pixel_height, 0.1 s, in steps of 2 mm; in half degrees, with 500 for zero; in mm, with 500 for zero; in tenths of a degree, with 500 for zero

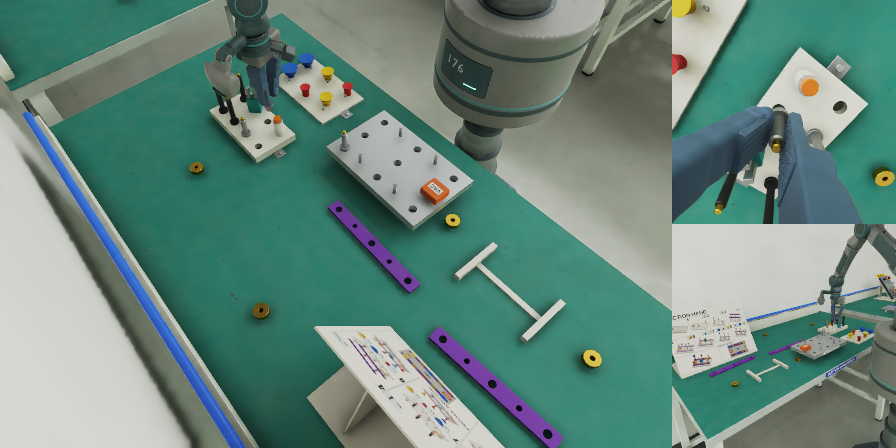R -185 732 814, -1 100 -1, -51 -1 -86, 10. Base. Camera 1652, -3 84 54, 100 3 0

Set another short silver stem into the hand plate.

R279090476500500500490 B500500500
